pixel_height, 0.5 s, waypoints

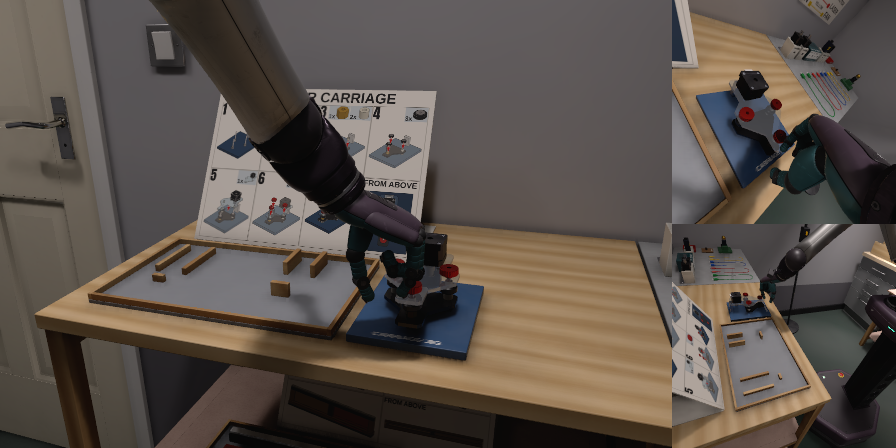R 55 310 641, 1 100 0, 99 -1 17, 16, tips 15 23 124, 15 65 124, 6 43 74, -10 41 66, -21 38 59. Camera 388, -1 33 94, 100 2 0

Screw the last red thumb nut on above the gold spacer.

R385288077500499501504t500501500i501509501m500500499r500500500l500500500
